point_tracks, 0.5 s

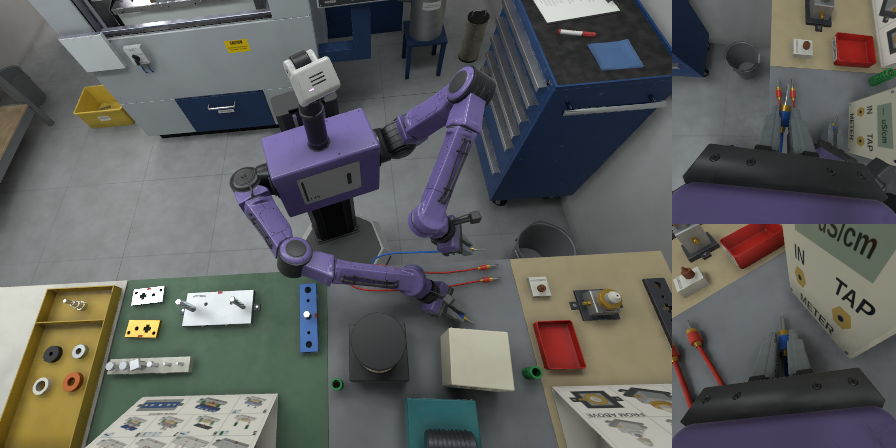R 374 276 1046, 77 56 30, -46 82 -35, 15. L 367 68 973, 69 39 61, -12 89 -43, 15. Base. Camera 1113, -11 -44 -89
0: (431.1, 294.2, 1.011)
1: (460.4, 308.8, 1.052)
2: (456.4, 319.4, 1.040)
10: (444.1, 231.4, 0.900)
11: (465.6, 253.0, 0.966)
12: (465.0, 241.5, 0.981)
base: (0.000, 0.000, 0.000)

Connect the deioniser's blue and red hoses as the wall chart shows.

0: (426.2, 281.1, 0.933)
1: (456.5, 304.4, 0.964)
2: (453.1, 310.4, 0.958)
10: (447.4, 220.8, 0.874)
11: (466.3, 249.9, 0.933)
12: (468.5, 243.7, 0.940)
